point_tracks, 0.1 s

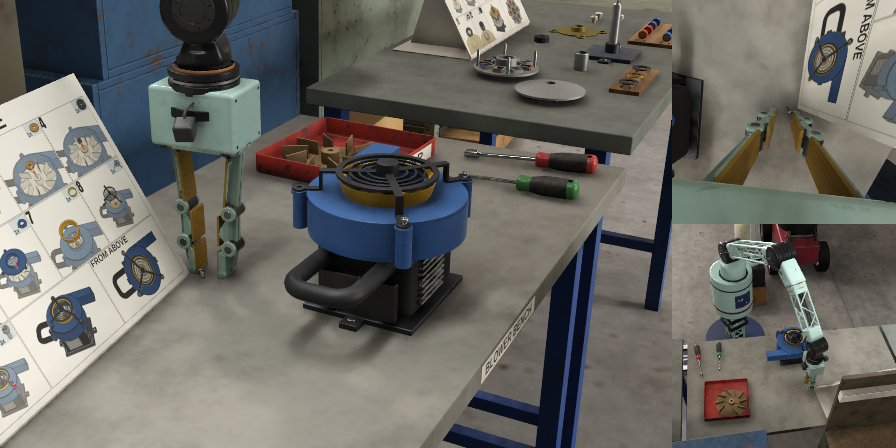R -167 43 1342, -1 92 40, -93 -15 33, 30. Base. Camera 603, 0 -92 -40
0: (207.4, 171.2, 1.294)
1: (227.7, 257.9, 1.334)
2: (194.4, 251.7, 1.350)
base: (0.000, 0.000, 0.000)

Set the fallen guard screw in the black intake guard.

0: (212.8, 171.5, 1.293)
1: (233.3, 258.2, 1.333)
2: (199.9, 252.1, 1.349)
